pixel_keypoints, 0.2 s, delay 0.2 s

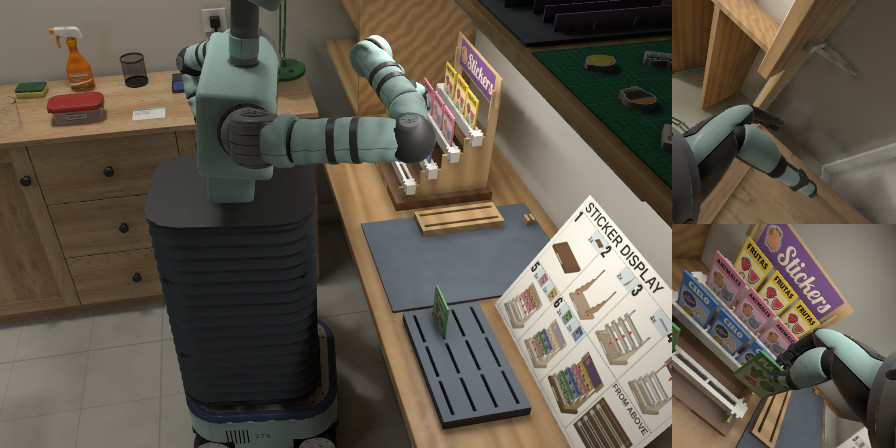R 180 -252 1542, 8 77 63, 97 -21 13, 1, tips 13 32 105, 19 46 106, 4 46 106. L -185 -183 2041, 46 43 78, -64 77 -4, 81, tips 13 10 103, 18 -89 104, 3 -90 105. Base. Camera 1844, -1 -79 -62

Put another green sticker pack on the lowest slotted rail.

R562274558560339556565338555t499505499i499498500m500497499 L419381500430429500450393500 B500500500
